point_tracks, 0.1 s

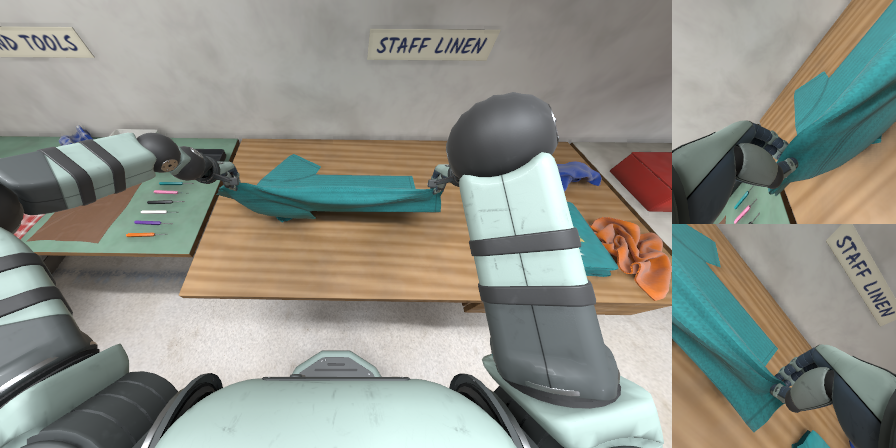R 292 -99 678, 0 57 82, 3 -82 57, 0, tips 12 36 103, 16 50 106, 2 48 105, -11 43 103. L -303 -108 684, 0 56 83, -2 83 -56, 0, tips 15 -38 102, 18 -51 105, 4 -50 104, -11 -47 103. Base. Head 0 55. Camera 1491, 0 -57 -82
0: (450.5, 156.9, 0.579)
1: (434.4, 192.1, 0.672)
2: (432.9, 187.0, 0.683)
3: (0.012, 0.036, 0.103)
4: (0.016, 0.050, 0.106)
5: (0.002, 0.048, 0.105)
6: (-0.011, 0.043, 0.103)
10: (216.7, 154.2, 0.585)
11: (232.7, 189.3, 0.679)
12: (234.6, 184.3, 0.690)
13: (0.015, -0.038, 0.102)
14: (0.018, -0.051, 0.105)
15: (0.004, -0.050, 0.104)
16: (-0.011, -0.047, 0.103)
base: (0.000, 0.000, 0.000)
head: (0.001, 0.960)

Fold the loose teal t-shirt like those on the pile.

0: (449.8, 166.1, 0.582)
1: (433.9, 199.9, 0.675)
2: (432.4, 194.9, 0.686)
3: (0.017, 0.060, 0.090)
4: (0.016, 0.031, 0.098)
5: (0.004, 0.039, 0.101)
6: (-0.011, 0.043, 0.102)
10: (217.2, 163.2, 0.589)
11: (233.2, 196.9, 0.682)
12: (235.0, 191.9, 0.693)
13: (0.016, -0.057, 0.091)
14: (0.017, -0.036, 0.099)
15: (0.004, -0.043, 0.101)
16: (-0.010, -0.047, 0.102)
